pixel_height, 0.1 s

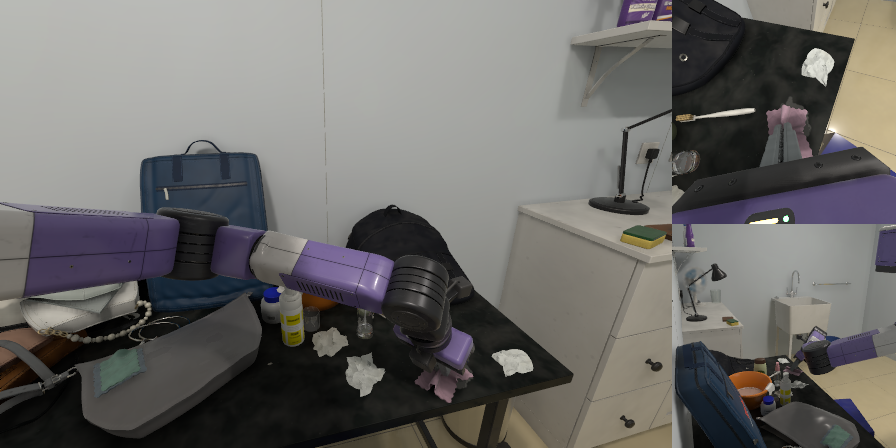R 189 449 434, 35 86 38, 74 0 -67, 3. Camera 470, 0 36 93, 100 1 0

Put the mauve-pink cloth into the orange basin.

R437350040500500500499
